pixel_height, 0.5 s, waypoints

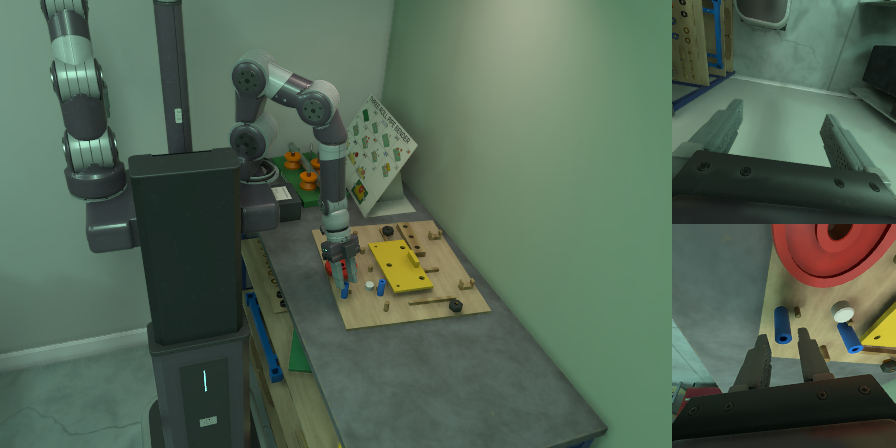R 109 1014 1165, 23 92 -31, 79 0 61, 34. L -635 715 1459, 0 100 0, -95 0 -33, 94. Base. Camera 1082, 5 58 81, 100 -8 0

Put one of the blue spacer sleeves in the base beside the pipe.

R345285049500500500500 L086113367 B500500500
